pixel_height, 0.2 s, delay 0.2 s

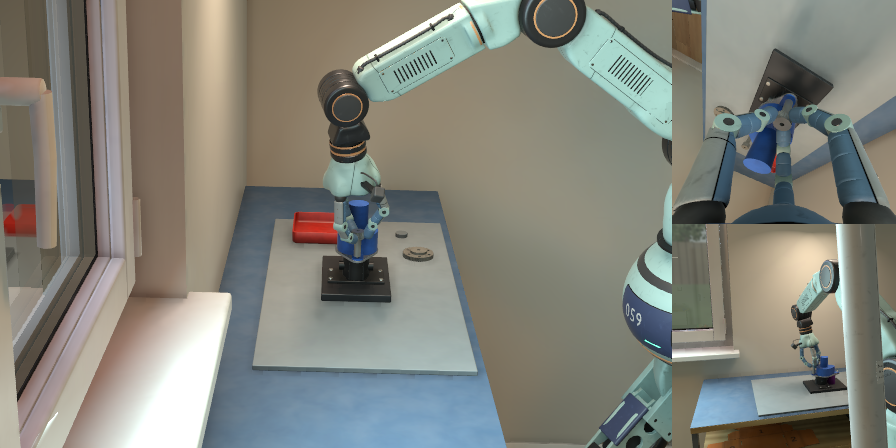R 55 656 1788, 13 97 21, -99 12 5, 17, tips 0 -17 146, 13 7 145, -15 8 146. Base. Camera 781, 1 34 94, 100 -3 0

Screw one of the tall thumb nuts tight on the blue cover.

R356230126502463499509t500495500i506503501m496503500 B500500500
